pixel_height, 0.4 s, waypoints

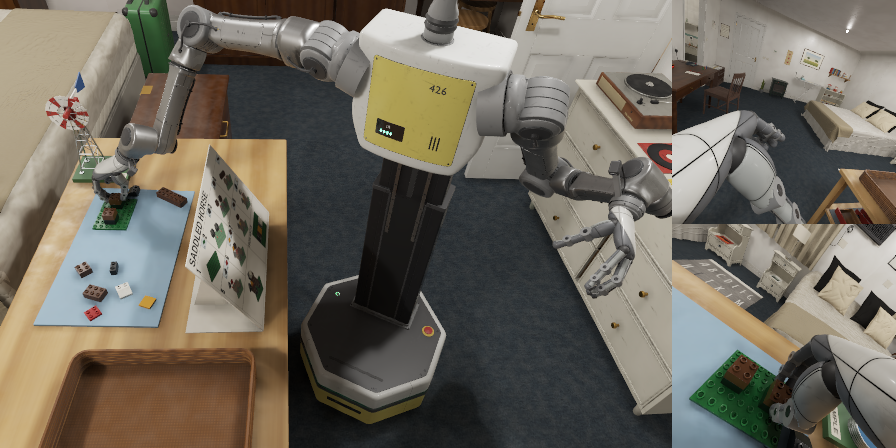R -595 1013 1045, -2 100 -1, -100 -2 -3, 25, tips 15 29 134, 26 70 135, 7 70 135, -11 47 60. L 524 707 602, -78 59 -20, -20 6 98, 104, tips 9 10 133, 25 -112 135, 6 -113 135, -11 -113 131. Camera 1066, 5 72 69, 100 -7 0

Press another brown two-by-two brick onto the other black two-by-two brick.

R114196050500500500503t500499500i500502500m500501500r500499500 L574262360500500500500t500500500
